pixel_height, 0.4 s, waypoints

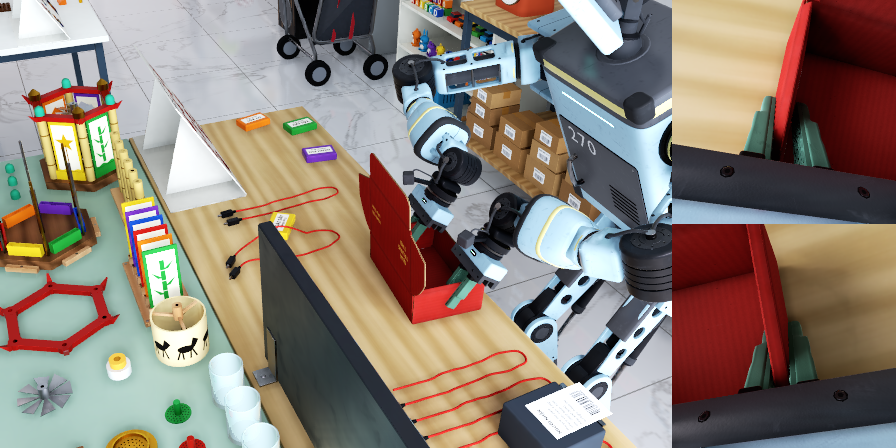R 164 961 1347, -53 83 -18, -33 -1 95, 10. L 235 945 1138, -53 83 -18, -34 -1 94, 17. Base. Camera 987, 1 56 83, 100 -1 0

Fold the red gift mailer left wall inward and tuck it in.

R404243024499499501499 L448299040499499502493 B500500500
